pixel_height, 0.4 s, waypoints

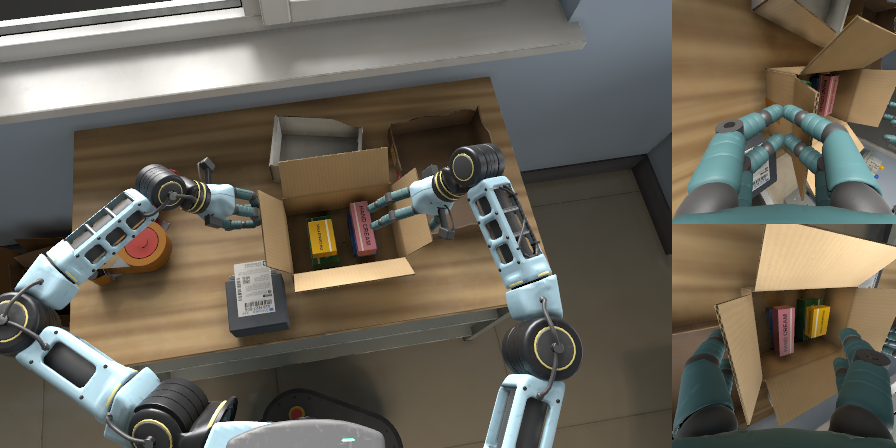R 136 969 385, -45 89 -7, -88 -46 -13, 112, tips 19 -66 131, 19 66 131, -19 66 131, -19 -66 131. L -167 1005 406, 60 80 9, 79 -61 12, 0, tips 19 5 130, 19 -8 131, -19 -7 131, -19 6 130. Base. Camera 1156, 0 93 36, 100 0 0

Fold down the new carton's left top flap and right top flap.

R371219196502500487500t500500500i500500500m500500500r500500500 L280206168498500513500t500493497i500511494m500510494r500490495 B500500500
